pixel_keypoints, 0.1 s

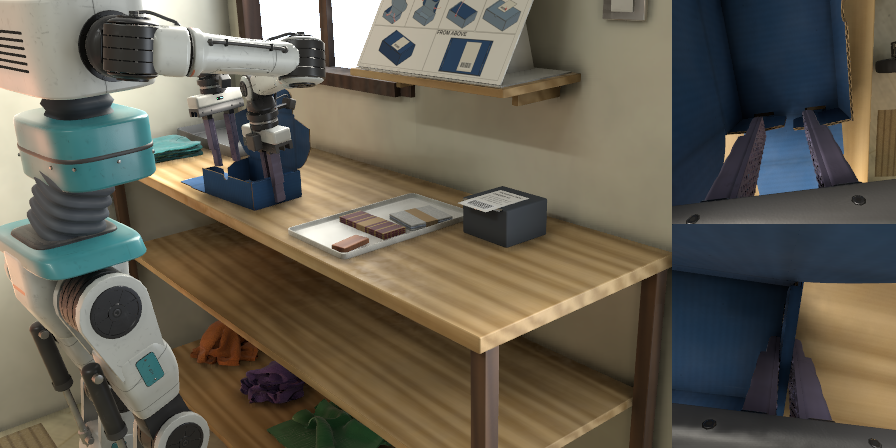R -136 -66 1809, 14 91 39, 63 22 -74, 10. L -270 -162 1947, 16 94 29, -76 30 -58, 41. Base. Camera 1350, -6 -94 -33

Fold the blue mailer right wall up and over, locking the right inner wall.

R434395502439467500444470503 L378320499386393504391389493 B500500500
